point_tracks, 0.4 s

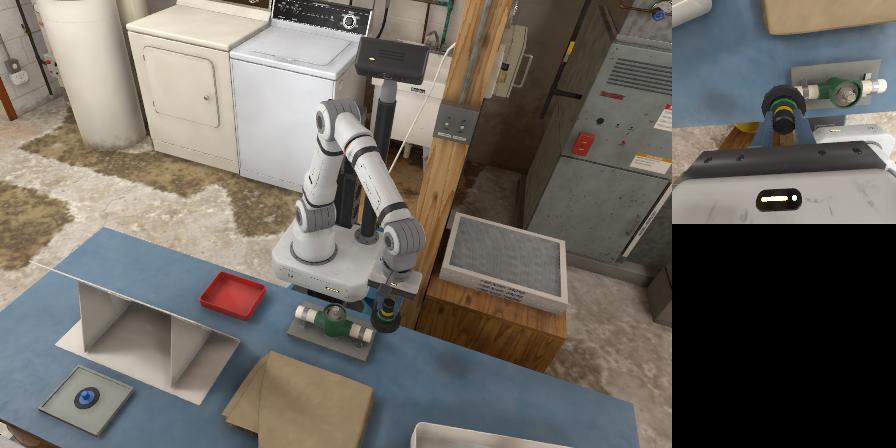R 125 198 1068, -7 76 64, -94 -27 22, 27. Base. Camera 1013, 7 -76 -65
0: (395.3, 271.2, 0.991)
1: (396.9, 309.2, 1.063)
2: (377.9, 303.0, 1.073)
base: (0.000, 0.000, 0.000)

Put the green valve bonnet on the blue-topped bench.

0: (411.8, 299.7, 1.021)
1: (407.1, 333.1, 1.096)
2: (399.2, 330.4, 1.101)
